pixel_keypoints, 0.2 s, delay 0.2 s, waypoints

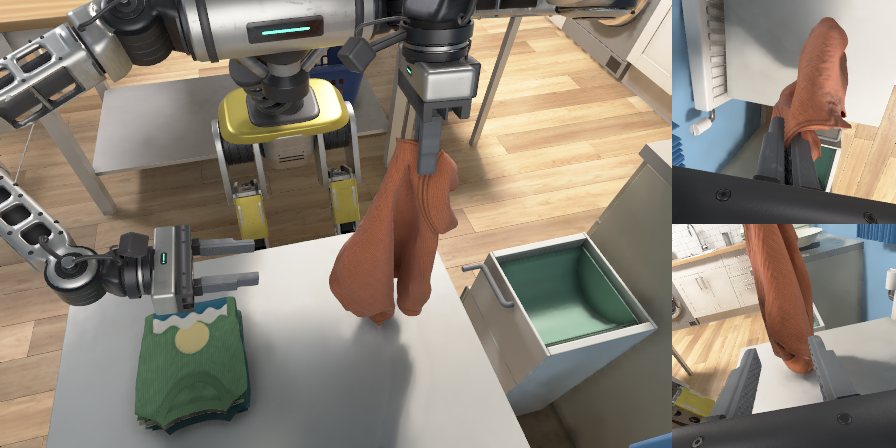R -123 53 587, 96 -6 29, 23 76 -60, 45. L 105 -74 493, 5 80 60, -10 -59 80, 3. Base. Camera 1439, 1 -62 -79

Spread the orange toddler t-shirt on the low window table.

R329551510419527506420585506 L599256473586408482595425474 B499500500
